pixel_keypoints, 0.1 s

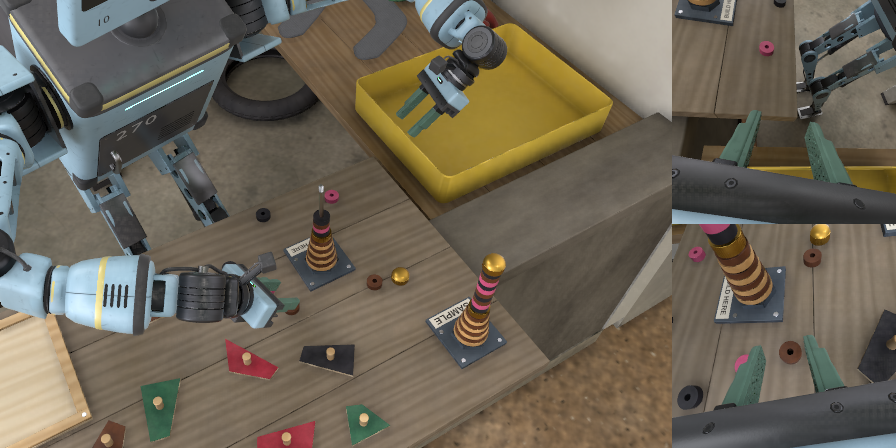R -94 124 1144, 51 7 86, 68 58 -45, 41. L 151 -212 1350, -67 63 40, -36 -74 57, 48. Base. Camera 1033, 1 -63 -78

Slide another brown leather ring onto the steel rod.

R411610520441592518463625518 L613285500 B500500500
